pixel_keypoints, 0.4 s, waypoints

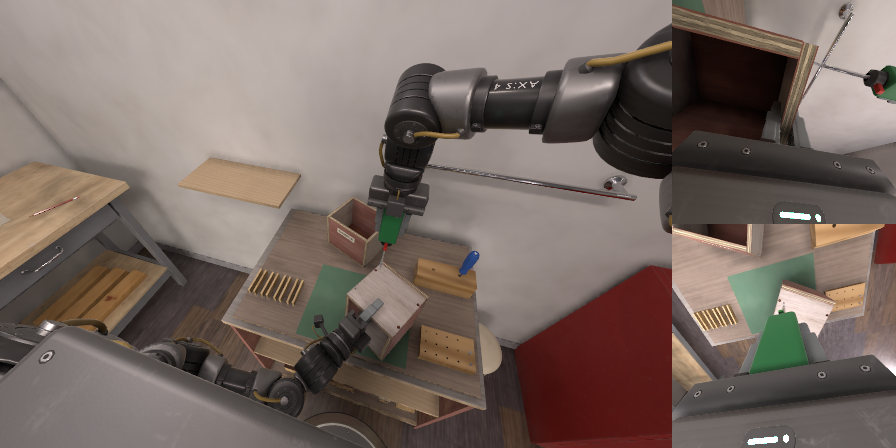R 123 8 563, 0 69 73, 96 21 -20, 42. L 108 212 639, 73 -50 47, 0 -69 -73, 11. Base. Camera 805, 0 -69 -73

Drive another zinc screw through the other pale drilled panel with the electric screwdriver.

R558440512537499510559506513 L508671502541618508539624496 B500500500
